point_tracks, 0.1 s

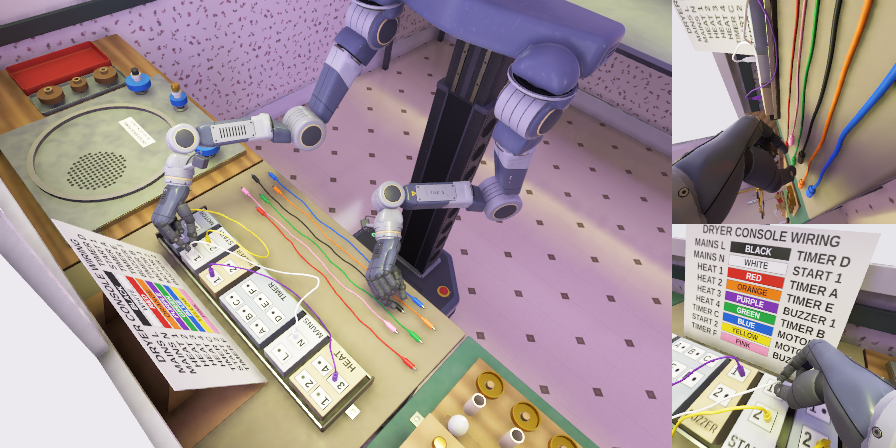R -337 46 1011, 34 82 46, -66 56 -50, 0, tips 15 38 124, 16 55 126, 6 44 66, -10 40 59, -21 40 53. L 140 172 1012, 51 85 10, 71 -49 50, 10, tips 15 -29 124, 15 -65 125, 6 -44 74, -10 -40 66, -21 -39 59. Base. Camera 920, 7 -62 -78
0: (160.7, 198.6, 0.955)
1: (191.6, 240.3, 1.016)
2: (184.4, 245.4, 1.005)
3: (0.015, 0.038, 0.124)
4: (0.016, 0.055, 0.126)
5: (0.006, 0.044, 0.066)
6: (-0.010, 0.040, 0.059)
7: (-0.021, 0.040, 0.053)
10: (369.6, 253.9, 1.000)
11: (400.2, 294.2, 1.020)
12: (391.7, 301.8, 1.005)
13: (0.015, -0.029, 0.124)
14: (0.015, -0.065, 0.125)
15: (0.006, -0.044, 0.074)
16: (-0.010, -0.040, 0.066)
17: (-0.021, -0.039, 0.059)
base: (0.000, 0.000, 0.000)

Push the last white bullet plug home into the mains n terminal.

0: (160.9, 198.9, 0.957)
1: (191.7, 240.5, 1.017)
2: (184.5, 245.6, 1.007)
3: (0.016, 0.052, 0.120)
4: (0.018, 0.042, 0.121)
5: (0.006, 0.043, 0.064)
6: (-0.010, 0.041, 0.057)
7: (-0.021, 0.041, 0.052)
10: (369.5, 253.9, 1.000)
11: (400.1, 294.2, 1.020)
12: (391.6, 301.9, 1.005)
13: (0.014, -0.028, 0.124)
15: (0.006, -0.044, 0.073)
17: (-0.021, -0.040, 0.059)
